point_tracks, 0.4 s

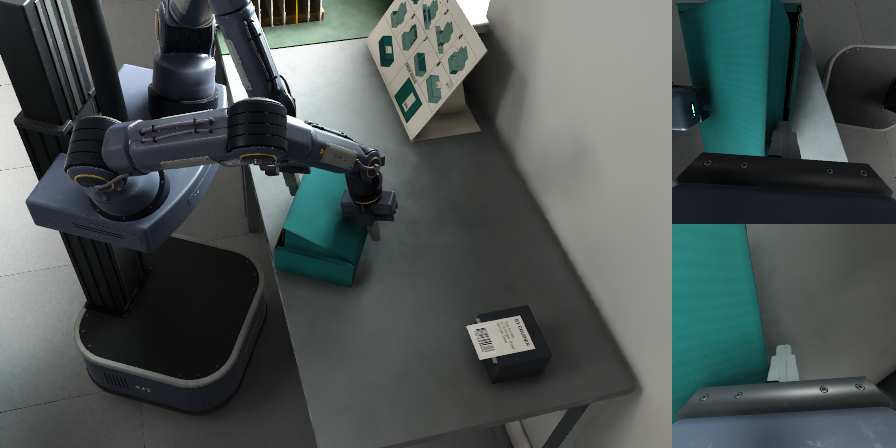R 88 23 1594, 19 66 72, 95 7 -31, 0. L -90 -76 1581, 15 67 73, -96 -9 28, 0. Base. Camera 2037, 4 -63 -78
0: (366.1, 195.9, 1.507)
1: (370.6, 233.2, 1.597)
2: (379.3, 233.8, 1.591)
10: (282.8, 147.7, 1.494)
11: (289.7, 188.0, 1.584)
12: (298.3, 188.7, 1.578)
base: (0.000, 0.000, 0.000)

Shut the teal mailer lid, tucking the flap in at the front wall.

0: (365.5, 197.5, 1.511)
1: (370.7, 234.6, 1.600)
2: (379.5, 235.2, 1.594)
10: (281.4, 151.2, 1.503)
11: (288.5, 191.1, 1.593)
12: (297.0, 191.7, 1.587)
